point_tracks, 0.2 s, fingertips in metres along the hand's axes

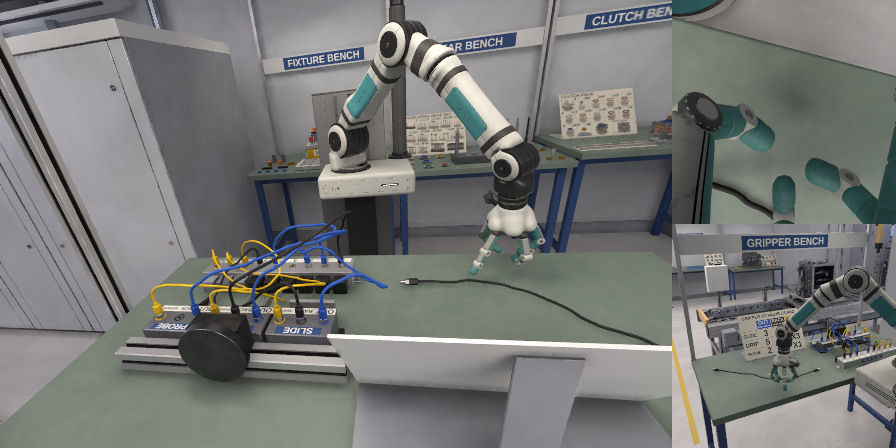R 437 78 771, 23 83 50, 65 25 -72, 33, tips 0 -25 133, 113 -37 129, 14 20 132, -14 20 132, -110 -36 132. Base. Camera 473, -11 -91 -41
0: (510.3, 213.6, 0.711)
1: (496.9, 250.6, 0.790)
2: (519.1, 257.4, 0.752)
3 thumb: (0.000, -0.025, 0.133)
4 index: (0.113, -0.037, 0.129)
5 middle: (0.014, 0.020, 0.132)
6 ring: (-0.014, 0.020, 0.132)
7 little: (-0.110, -0.036, 0.132)
base: (0.000, 0.000, 0.000)

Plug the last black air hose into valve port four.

0: (506.9, 213.7, 0.710)
1: (493.7, 250.8, 0.789)
2: (515.5, 258.1, 0.750)
5 middle: (0.014, 0.020, 0.133)
6 ring: (-0.015, 0.020, 0.133)
7 little: (-0.112, -0.037, 0.130)
